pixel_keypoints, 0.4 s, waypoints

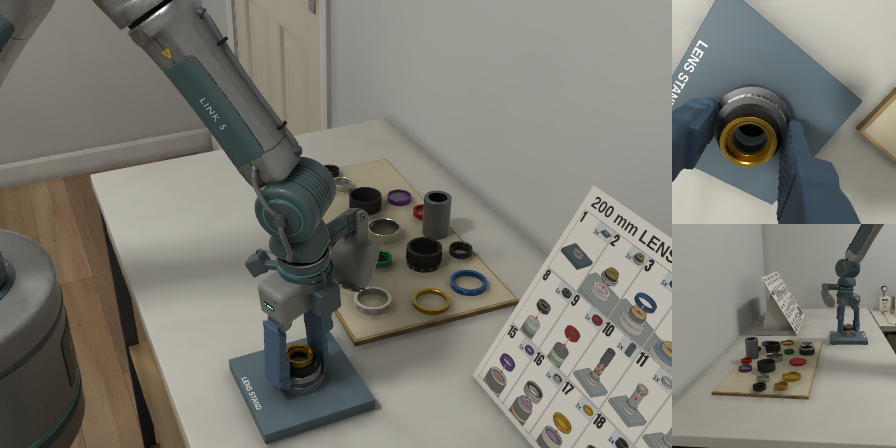R -28 170 1062, 7 80 60, 72 -46 52, 54. Base. Camera 757, 0 -85 -53

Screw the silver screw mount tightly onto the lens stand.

R471597490459707506504709458 B501500499
